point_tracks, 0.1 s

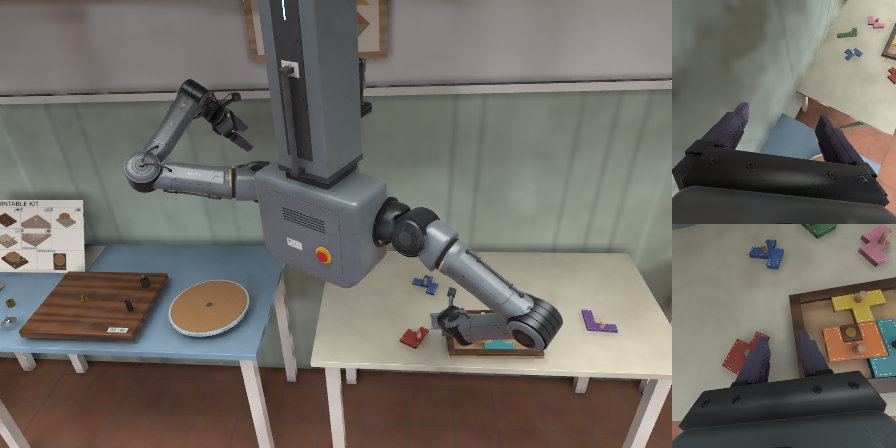R 350 320 1740, 7 20 98, 100 -3 -6, 42. L -310 -298 1820, 56 40 73, 27 74 -62, 94. Base. Camera 1333, -6 -83 -55
0: (446.8, 319.9, 1.622)
1: (432.3, 320.9, 1.742)
2: (451.3, 320.5, 1.738)
10: (219.5, 117.0, 1.733)
11: (247.3, 147.0, 1.785)
12: (241.8, 125.8, 1.855)
base: (0.000, 0.000, 0.000)

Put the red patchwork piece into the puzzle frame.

0: (434.3, 321.1, 1.630)
1: (419.2, 322.5, 1.748)
2: (437.9, 321.3, 1.747)
10: (219.4, 116.9, 1.733)
11: (247.3, 146.9, 1.785)
12: (241.8, 125.7, 1.855)
